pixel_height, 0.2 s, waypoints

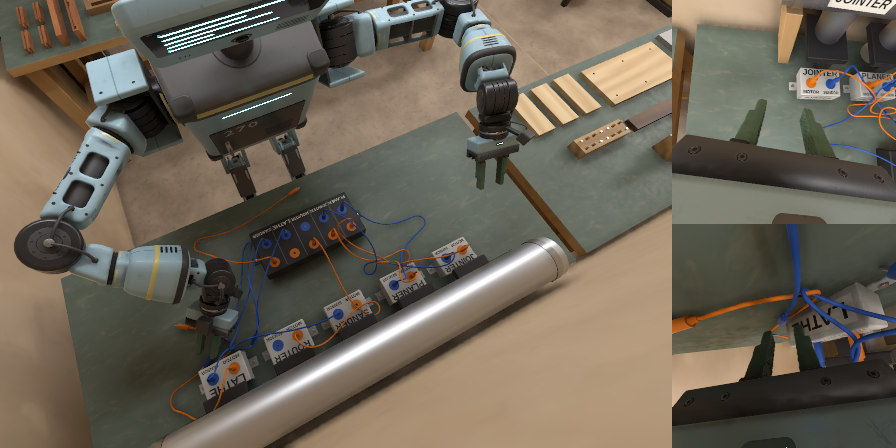R -308 897 28, -22 61 -76, 96 -1 -28, 26. L 408 736 429, 18 79 -59, -96 0 -28, 44. Base. Camera 935, 2 92 39, 100 -2 0

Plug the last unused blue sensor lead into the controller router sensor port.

R208352023500499500500 L489181199
